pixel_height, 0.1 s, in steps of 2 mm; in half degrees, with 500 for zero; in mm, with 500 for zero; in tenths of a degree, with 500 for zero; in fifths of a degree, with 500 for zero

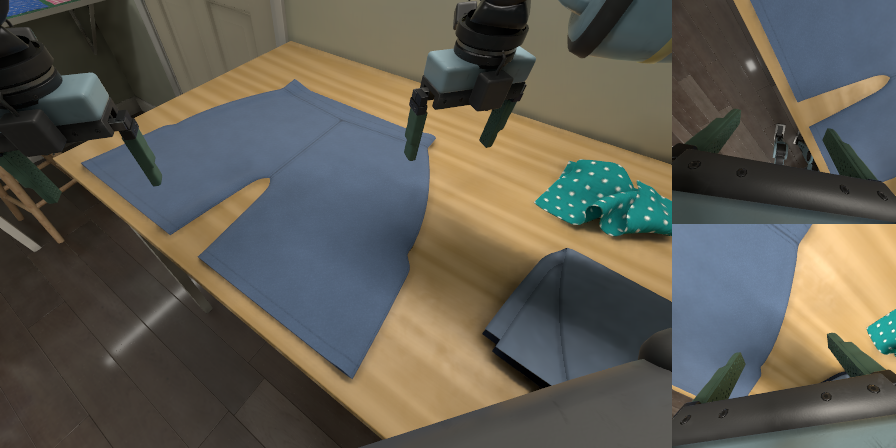R 164 269 360, 0 100 0, 97 0 25, 110. L -292 266 276, 0 100 0, 97 0 25, 110. Base. Head -14 52. Camera 1172, 0 78 62, 100 0 0

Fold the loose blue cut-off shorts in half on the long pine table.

R448140450500506500494 L115190451500505500494 B500500500
